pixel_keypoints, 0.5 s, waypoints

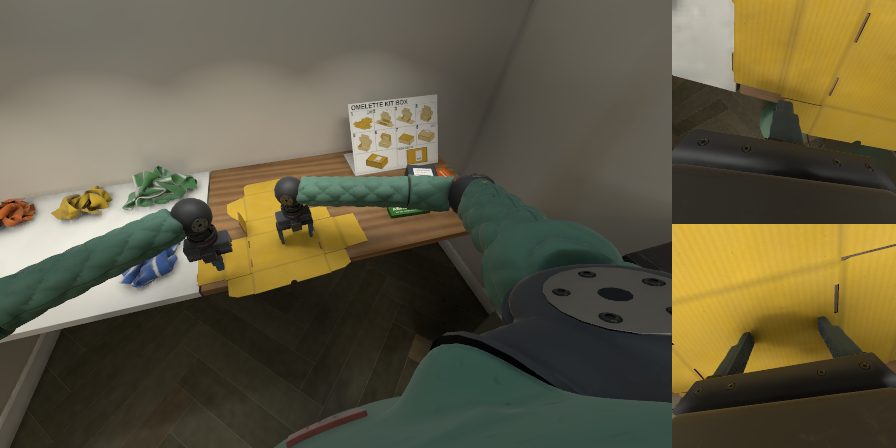R -139 45 921, -1 68 73, 94 -24 23, 90. L -344 124 772, 0 68 73, 94 -24 23, 0. Camera 717, 0 -68 -73

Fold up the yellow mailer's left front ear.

R456484508444526505476514508 L368549482387583484380587484
